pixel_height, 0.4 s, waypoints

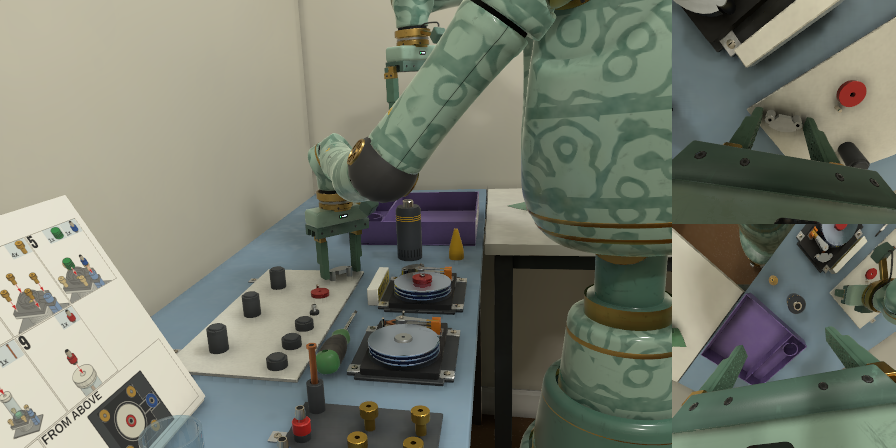R 153 85 1188, -1 100 -3, -75 -2 -66, 110. L -17 361 1041, 0 100 0, -86 0 -51, 57. Base. Camera 380, -2 25 97, 100 7 0

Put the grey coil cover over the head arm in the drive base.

R414108295500499500500 L340267019500500499484 B500500500
